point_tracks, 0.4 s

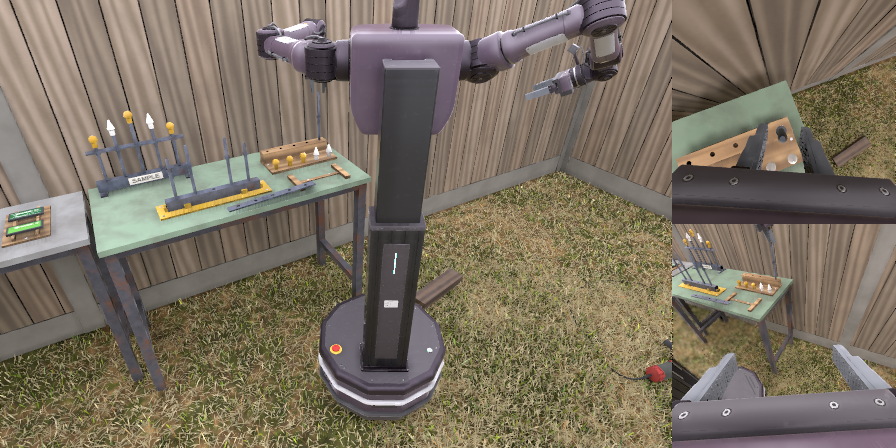R 674 -452 1435, -74 15 66, 53 -47 70, 110. L -79 -590 1848, -3 54 84, 100 -4 5, 36. Base. Camera 1615, 0 -83 -56
0: (571.2, 77.2, 1.356)
1: (528.4, 95.7, 1.390)
2: (536.1, 86.0, 1.481)
10: (316.8, 65.3, 1.747)
11: (323.5, 88.6, 1.849)
12: (310.7, 88.8, 1.846)
base: (0.000, 0.000, 0.000)

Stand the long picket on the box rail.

0: (571.1, 77.1, 1.356)
1: (528.3, 95.6, 1.390)
2: (536.0, 86.0, 1.481)
10: (316.9, 74.2, 1.767)
11: (323.5, 96.6, 1.870)
12: (310.9, 96.9, 1.867)
